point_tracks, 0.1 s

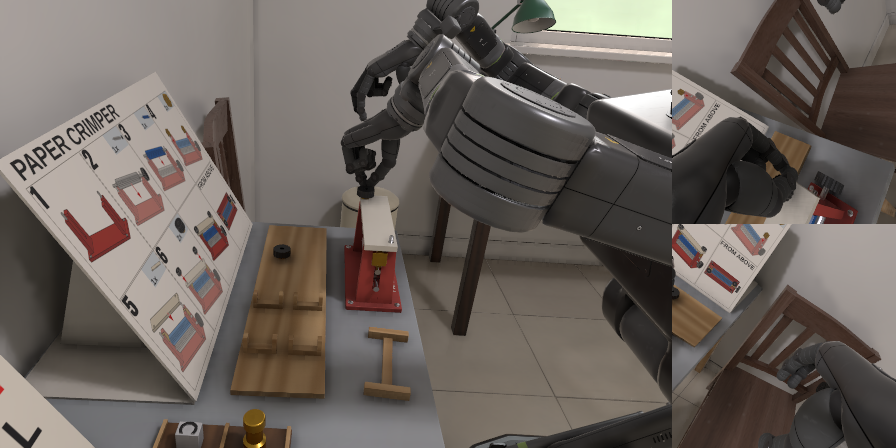R 89 -210 956, -7 89 44, -100 -6 -2, 58, tips 15 10 124, 24 83 126, 6 83 125, -10 40 66, -21 39 60. L 53 -61 802, -5 89 45, 82 29 -49, 0, tips 22 -50 119, 18 -55 124, 6 -45 63, -10 -43 56, -22 -41 51. Base. Camera 423, 7 -89 -45
0: (388.6, 47.3, 0.903)
1: (401.7, 114.5, 0.957)
2: (361.0, 111.7, 0.955)
3: (0.015, 0.010, 0.124)
4: (0.024, 0.083, 0.126)
5: (0.006, 0.083, 0.125)
6: (-0.010, 0.040, 0.066)
7: (-0.021, 0.039, 0.060)
10: (374.8, 110.7, 0.749)
11: (373.5, 186.5, 0.798)
12: (362.9, 183.3, 0.807)
13: (0.022, -0.050, 0.119)
14: (0.018, -0.055, 0.124)
15: (0.006, -0.045, 0.063)
16: (-0.010, -0.043, 0.056)
17: (-0.022, -0.041, 0.051)
base: (0.000, 0.000, 0.000)

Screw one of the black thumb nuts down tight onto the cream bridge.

0: (388.5, 47.3, 0.902)
1: (401.7, 114.6, 0.956)
2: (360.8, 111.7, 0.954)
4: (0.024, 0.084, 0.126)
6: (-0.010, 0.041, 0.065)
10: (371.6, 112.2, 0.741)
11: (370.1, 189.2, 0.787)
12: (360.4, 185.5, 0.799)
13: (0.016, -0.043, 0.122)
14: (0.018, -0.049, 0.122)
15: (0.006, -0.044, 0.063)
16: (-0.011, -0.043, 0.056)
17: (-0.021, -0.041, 0.051)
